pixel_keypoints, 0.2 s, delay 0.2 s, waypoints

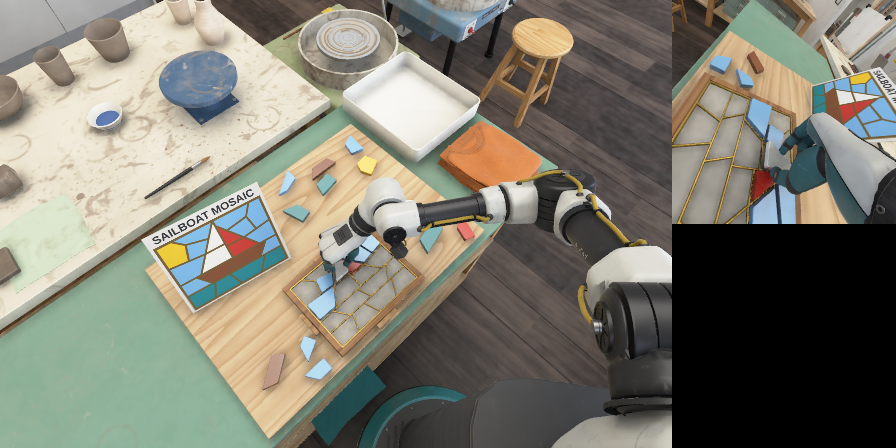R 6 98 938, -2 50 87, -91 35 -22, 11, tips 15 27 124, 15 61 125, 7 45 63, -10 42 56, -22 41 51. Base. Camera 924, -1 -49 -87

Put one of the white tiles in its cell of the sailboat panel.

R503526502505558500497564503t501513497i502489497m500500500r500499501l500500500 B500500500
